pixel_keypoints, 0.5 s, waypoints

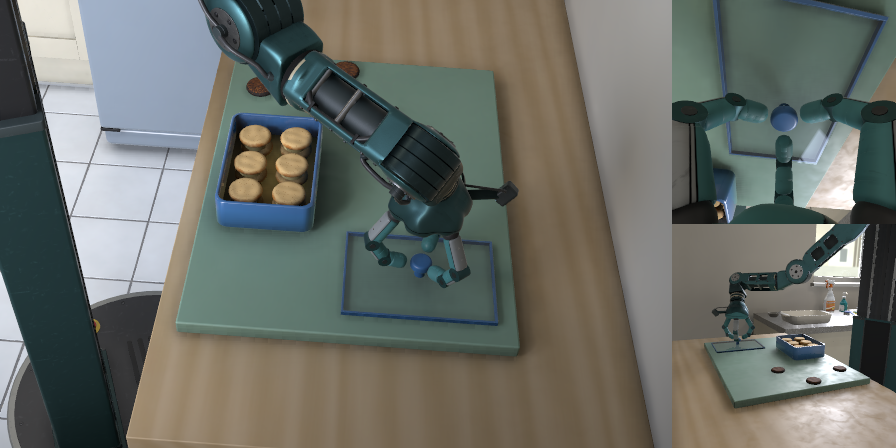R 107 51 1178, -4 69 72, -41 65 -65, 36, tips 0 -26 137, 23 13 136, -23 13 137. Base. Camera 1829, 4 -70 -72

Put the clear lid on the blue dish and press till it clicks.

R593474513590549513574597511t500500499i500500501m500500500 B500500500
